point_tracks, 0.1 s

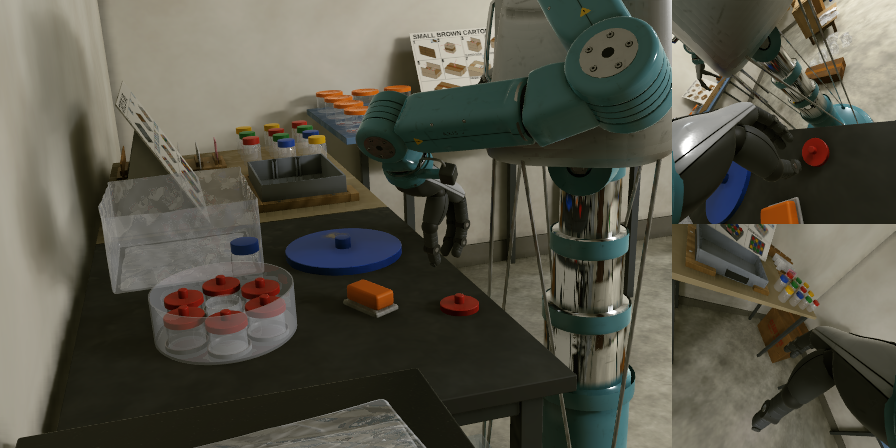R 382 -265 1794, 6 95 31, -83 -12 55, 96, tips 15 -12 123, 21 106 124, 4 106 125. L 151 39 1063, 6 95 30, -60 28 -75, 28, tips 15 -25 124, 24 -68 125, 6 -68 125. Base. Camera 1262, -6 -95 -31
0: (496.1, 59.8, 1.757)
1: (519.5, 112.2, 1.762)
2: (473.3, 110.3, 1.825)
3: (0.015, -0.012, 0.123)
4: (0.021, 0.106, 0.124)
5: (0.004, 0.106, 0.125)
10: (440.8, 167.4, 1.027)
11: (433.7, 255.7, 1.045)
12: (450.4, 245.4, 1.081)
13: (0.015, -0.025, 0.124)
14: (0.024, -0.068, 0.125)
15: (0.006, -0.068, 0.125)
base: (0.000, 0.000, 0.000)

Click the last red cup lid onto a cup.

0: (495.9, 59.9, 1.757)
1: (519.4, 112.2, 1.762)
2: (473.2, 110.3, 1.825)
10: (454.6, 178.1, 1.035)
11: (447.2, 265.4, 1.054)
12: (464.2, 254.9, 1.089)
14: (0.024, -0.069, 0.126)
